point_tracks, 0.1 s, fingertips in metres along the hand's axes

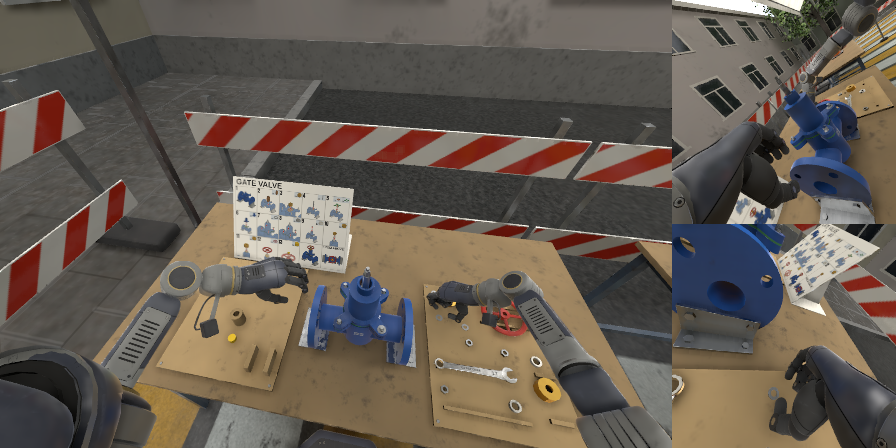R 319 268 774, -8 77 63, -77 -45 46, 17, tips 17 25 106, 17 69 108, 6 44 74, -10 41 66, -21 39 59. L -102 165 611, 43 53 73, -84 53 11, 40, tips 15 -19 124, 21 -74 125, 4 -74 125, -12 -75 122, -28 -77 109. Base. Camera 1490, 0 -71 -70
0: (455.7, 287.5, 0.698)
1: (446.7, 315.6, 0.765)
2: (435.1, 308.2, 0.782)
3 thumb: (0.017, 0.025, 0.106)
4 index: (0.017, 0.069, 0.108)
5 middle: (0.006, 0.044, 0.074)
6 ring: (-0.010, 0.041, 0.066)
7 little: (-0.021, 0.039, 0.059)
10: (259.9, 273.1, 0.523)
11: (282.0, 298.7, 0.614)
12: (302.7, 286.0, 0.608)
13 thumb: (0.015, -0.019, 0.124)
14 index: (0.021, -0.074, 0.125)
15 middle: (0.004, -0.074, 0.125)
16 ring: (-0.012, -0.075, 0.122)
17 little: (-0.028, -0.077, 0.109)
base: (0.000, 0.000, 0.000)

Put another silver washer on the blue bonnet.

0: (455.0, 288.7, 0.701)
1: (446.1, 316.6, 0.768)
2: (434.5, 309.2, 0.785)
7 little: (-0.022, 0.039, 0.059)
10: (259.8, 273.1, 0.523)
11: (282.0, 298.7, 0.614)
12: (302.7, 286.0, 0.608)
13 thumb: (0.015, -0.020, 0.124)
